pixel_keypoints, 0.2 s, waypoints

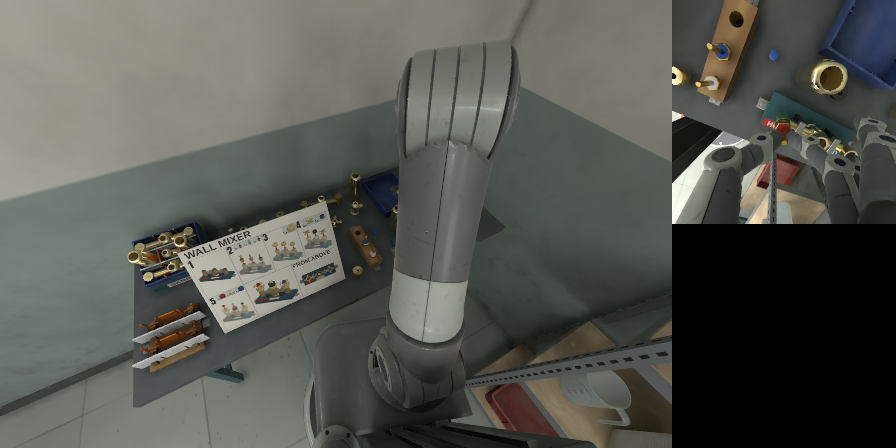R 262 12 852, 4 56 83, 64 -65 41, 2, tips 0 -14 176, 30 99 175, 0 12 178, -30 99 175. Camera 819, 0 -59 -80

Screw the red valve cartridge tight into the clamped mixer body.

R581471500572505503575503496t500518492i500500500m500471485r500500500
